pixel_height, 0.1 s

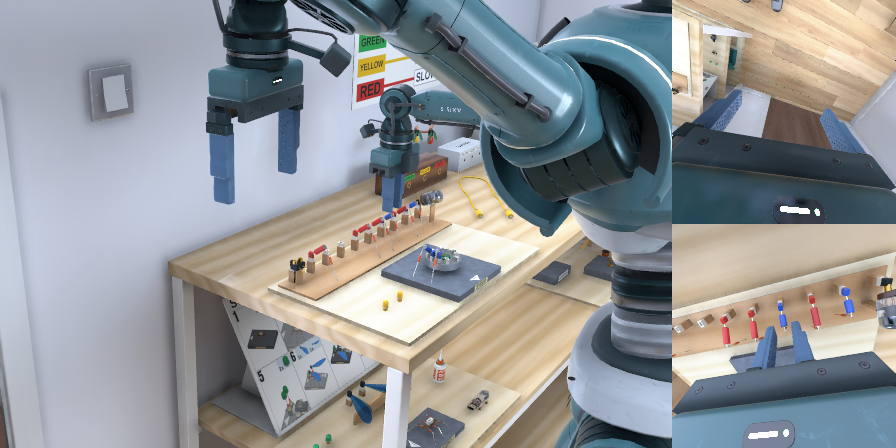R 132 555 1504, 0 100 0, 61 0 80, 22. L -75 275 819, 0 100 0, -48 0 -88, 110. Base. Camera 647, 1 37 93, 100 -3 0

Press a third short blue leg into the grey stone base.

R391210076500499500500 L257175372 B500500500
